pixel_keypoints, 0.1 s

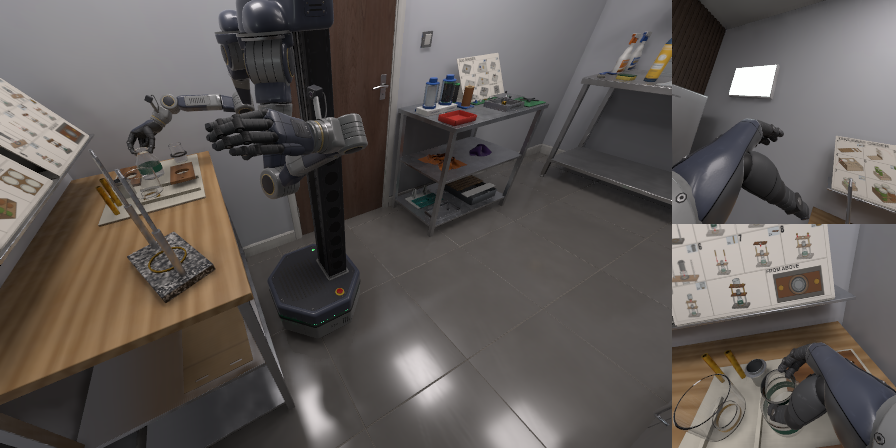R -799 -301 1068, 12 99 -12, -99 11 -6, 47, tips 15 16 124, 24 78 125, 7 77 125, -10 42 57, -22 42 52. L -180 -140 454, -93 35 7, 9 7 99, 96, tips 15 12 123, 21 -106 124, 4 -106 125, -13 -107 122, -28 -104 102. Base. Camera 1385, -5 -78 -62

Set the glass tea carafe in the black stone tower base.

R309337482317378481304379482t504530493i498486498m500485496r500502499l500500499 L461342500 B500500500
